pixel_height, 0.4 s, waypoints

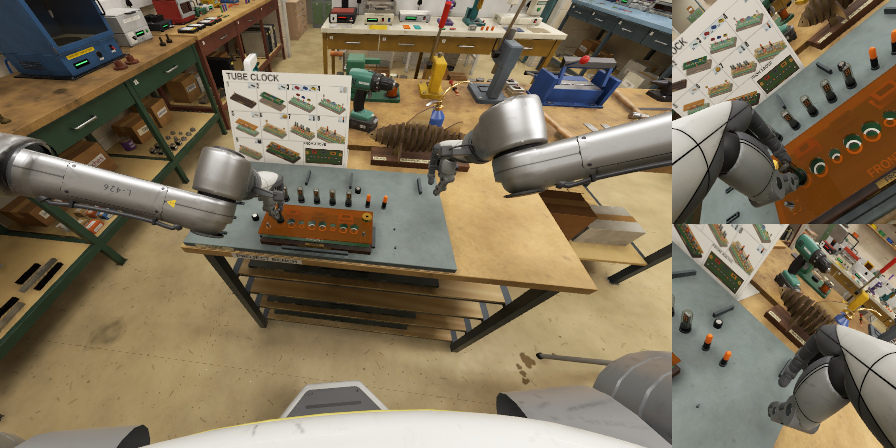R 243 389 453, 0 100 0, -6 0 100, 10, tips 15 32 134, 17 70 135, 7 47 80, -11 43 71. L -151 452 424, 1 100 1, -16 1 -99, 4, tips 16 -36 134, 18 -65 135, 7 -48 68, -12 -47 60. Base. Head -4 50. Camera 556, 0 77 64, 100 0 0

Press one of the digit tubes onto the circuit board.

R434184167500500500501t500500500i500500500m500500500r500500500 L277210102500500500496t504467484i506533483m500500500r500500500 B500500500
